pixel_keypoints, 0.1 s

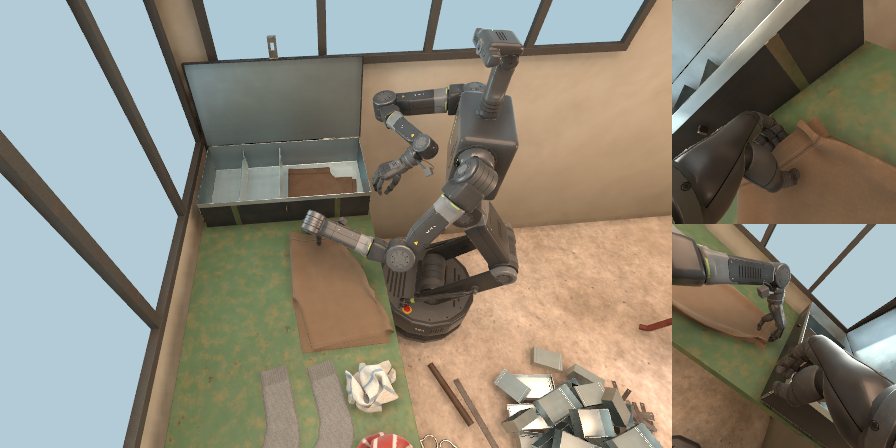R 179 -123 1344, -17 65 74, -96 5 -27, 10, tips 15 34 125, 21 59 126, 4 60 125, -12 60 122, -28 62 109. L -70 51 1410, 1 68 73, 12 73 -67, 47, tips 15 -16 124, 21 -82 126, 4 -74 125, -13 -74 122, -28 -77 109. Base. Camera 1933, 0 -64 -77

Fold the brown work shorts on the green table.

R555413500551450501541450499i500500500m500500500r500500500l501500500 L480489499482528501481512496t500496500i500505500m500505500r500505500l500506500 B500500500
